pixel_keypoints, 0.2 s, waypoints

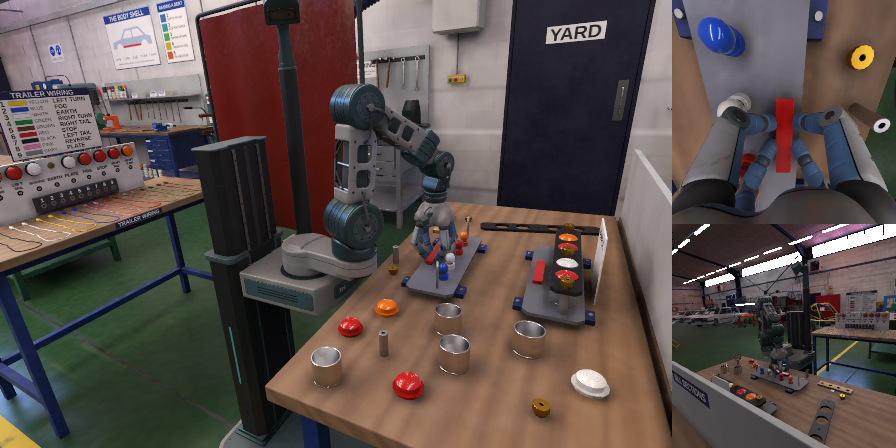R 282 84 1113, 7 93 35, -28 -32 91, 29, tips 0 -24 156, 25 0 157, 0 24 157, -25 0 156. Base. Camera 524, -7 -93 -35

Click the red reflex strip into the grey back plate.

R597484501600546506593539495t500501500i501500500m500501500r501500500 B500500500
